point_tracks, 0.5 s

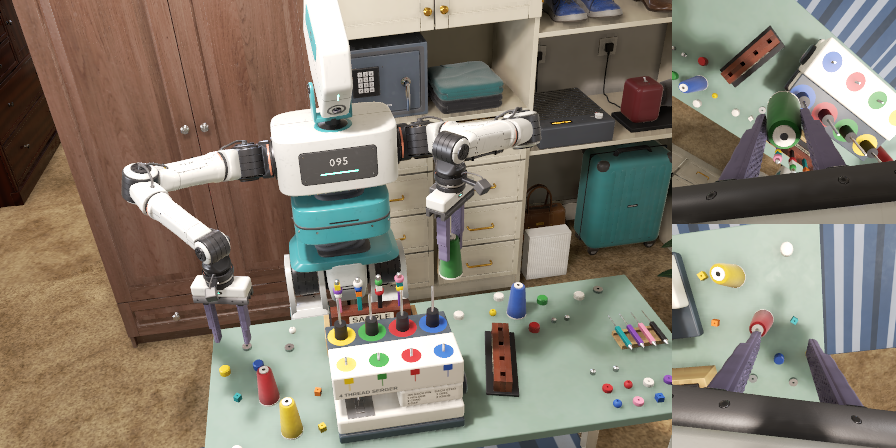R -246 268 1557, 8 84 53, -98 -2 18, 61. L 263 58 1499, 9 84 54, -62 47 -62, 44. Base. Camera 1270, -9 -84 -54
0: (222.8, 296.2, 1.493)
1: (248.1, 336.6, 1.550)
2: (215.3, 335.0, 1.564)
10: (449.7, 203.5, 1.434)
11: (442.3, 255.3, 1.479)
12: (456.8, 241.4, 1.519)
base: (0.000, 0.000, 0.000)

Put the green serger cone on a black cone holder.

0: (222.7, 296.3, 1.493)
1: (248.0, 336.6, 1.550)
2: (215.3, 335.0, 1.564)
10: (395.1, 203.9, 1.412)
11: (390.4, 255.4, 1.459)
12: (404.0, 243.5, 1.493)
